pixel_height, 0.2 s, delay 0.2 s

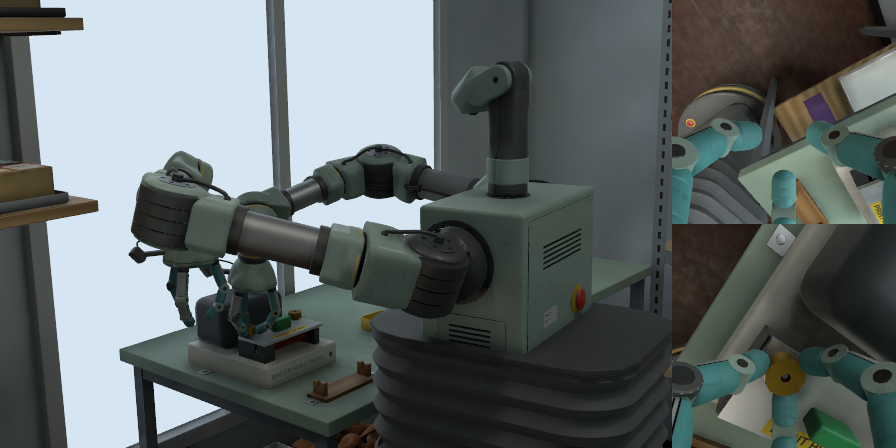R -184 555 1703, -10 98 18, 59 -9 81, 23, tips 0 -20 146, 18 10 146, -15 9 144. L -257 463 1497, 0 100 0, -74 0 67, 36, tips 0 26 147, 22 -13 146, -22 -13 147. Base. Camera 658, -1 20 98, 100 3 0

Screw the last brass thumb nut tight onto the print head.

R249325104488624524485t500506497i490497496m502496499 L194313196500500500499t500500500i500500500m500500500 B500500500
